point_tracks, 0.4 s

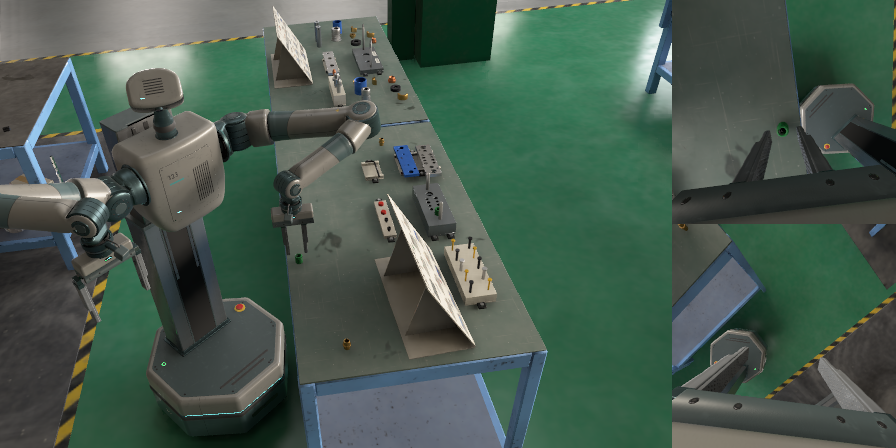R -526 186 1479, 5 77 63, -68 49 -55, 128. L -128 82 1973, 6 77 63, -99 13 -6, 46. Base. Camera 1360, -5 -77 -63
0: (105.7, 263.1, 1.403)
1: (145.6, 282.5, 1.520)
2: (92.9, 316.4, 1.439)
10: (292.1, 219.6, 1.897)
11: (285.8, 249.5, 1.971)
12: (305.9, 246.9, 1.975)
base: (0.000, 0.000, 0.000)

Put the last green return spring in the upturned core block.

0: (105.7, 263.3, 1.403)
1: (145.6, 282.6, 1.520)
2: (92.9, 316.6, 1.439)
10: (292.5, 219.6, 1.899)
11: (286.1, 249.4, 1.973)
12: (306.3, 246.9, 1.977)
